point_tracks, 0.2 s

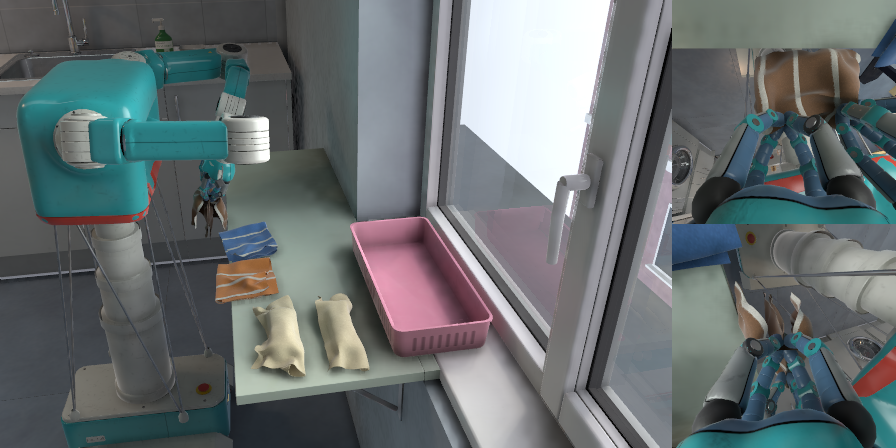R -333 -76 1621, -39 73 56, -72 -62 32, 1, tips 0 -9 125, 9 0 125, 0 5 123, -6 0 123. L -351 -113 1689, -32 93 17, 83 36 -43, 3, tips 0 8 125, 7 0 122, 0 -9 124, -8 0 123. Base. Camera 768, -1 -88 -47
0: (221.7, 158.1, 1.554)
1: (211.4, 196.4, 1.618)
2: (206.3, 191.7, 1.625)
3: (0.000, -0.009, 0.125)
4: (0.009, 0.000, 0.125)
5: (0.000, 0.005, 0.123)
6: (-0.006, 0.000, 0.123)
10: (220.0, 140.1, 1.668)
11: (210.6, 183.2, 1.684)
12: (204.4, 180.3, 1.694)
13: (0.000, 0.008, 0.125)
14: (0.007, 0.000, 0.122)
15: (0.000, -0.009, 0.124)
16: (-0.008, 0.000, 0.123)
base: (0.000, 0.000, 0.000)

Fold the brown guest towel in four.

0: (231.0, 160.7, 1.561)
1: (218.3, 198.3, 1.623)
2: (213.5, 193.5, 1.630)
3: (0.000, 0.023, 0.101)
4: (-0.029, 0.000, 0.088)
5: (0.000, -0.031, 0.088)
6: (0.031, 0.000, 0.088)
10: (228.7, 142.4, 1.676)
11: (217.0, 184.6, 1.691)
12: (211.6, 182.0, 1.700)
13: (0.000, -0.023, 0.101)
14: (-0.028, 0.000, 0.090)
15: (0.000, 0.028, 0.090)
16: (0.028, 0.000, 0.090)
